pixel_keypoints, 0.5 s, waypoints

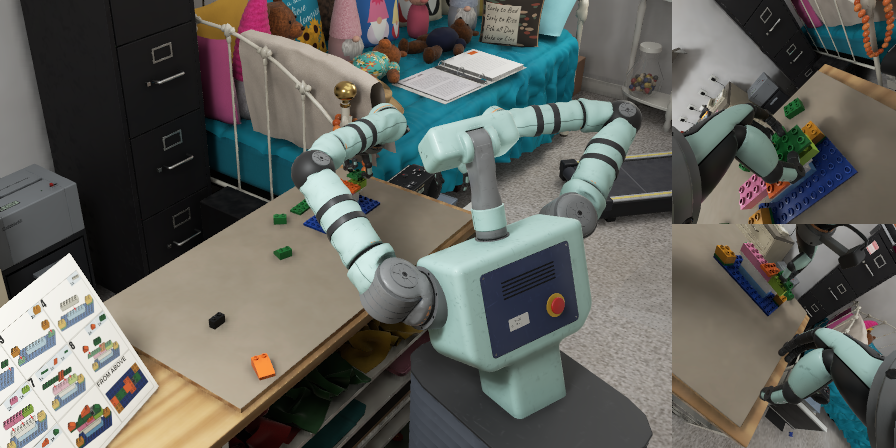R 281 -97 2046, 1 85 53, -81 -30 50, 50, tips 13 8 104, 20 71 106, 5 70 105. L 49 -119 2083, 2 84 54, 81 30 -50, 17, tips 16 -19 92, 16 -57 92, 5 -38 52. Base. Camera 1092, -1 -85 -53

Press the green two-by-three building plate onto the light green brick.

R617372500628446499600432501t500500500i500500500m500501500 L513372495522433502515430498t502485493i502516491m500501501 B500500500
